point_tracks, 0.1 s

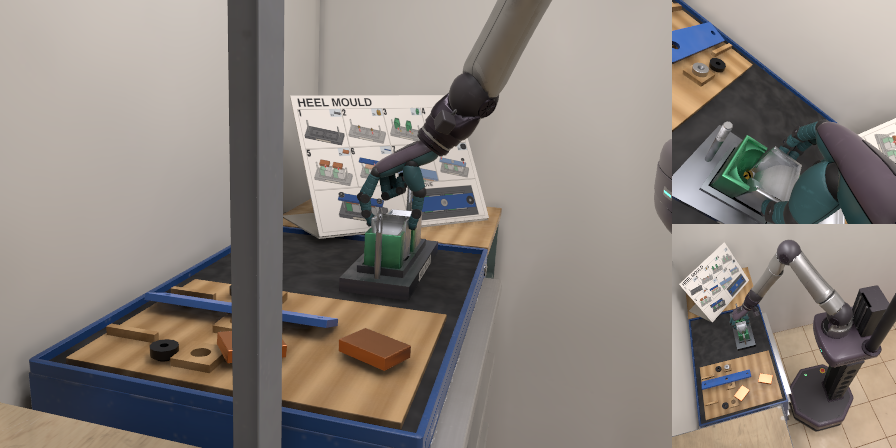R 92 -8 1077, -5 97 22, -95 -11 28, 52, tips 16 13 124, 24 80 125, 7 80 126, -10 43 56, -22 42 51. Base. Camera 357, 3 -97 -25
0: (395.5, 145.6, 1.051)
1: (412.2, 220.7, 1.067)
2: (369.6, 216.2, 1.087)
3: (0.016, 0.013, 0.124)
4: (0.024, 0.080, 0.125)
5: (0.007, 0.080, 0.126)
6: (-0.010, 0.043, 0.056)
7: (-0.022, 0.042, 0.051)
base: (0.000, 0.000, 0.000)

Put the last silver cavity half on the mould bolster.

0: (396.5, 146.9, 1.055)
1: (408.2, 221.4, 1.072)
2: (374.4, 217.6, 1.088)
3: (0.019, 0.047, 0.116)
4: (0.022, 0.062, 0.122)
5: (0.006, 0.062, 0.121)
6: (-0.010, 0.042, 0.056)
7: (-0.021, 0.041, 0.051)
